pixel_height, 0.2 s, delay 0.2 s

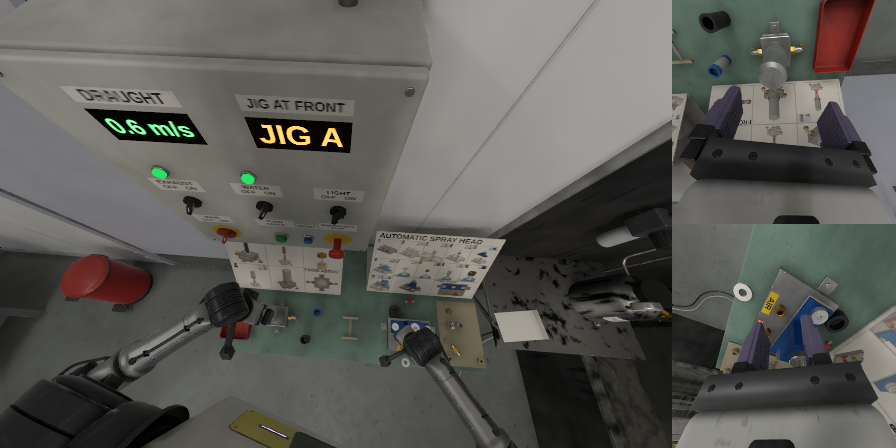R 231 847 -32, 0 100 0, -58 0 81, 40. L -239 694 56, 0 100 0, -95 0 32, 94. Base. Camera 939, 0 90 44, 100 0 0

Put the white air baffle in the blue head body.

R408361044500438501500 L252310245500500500500
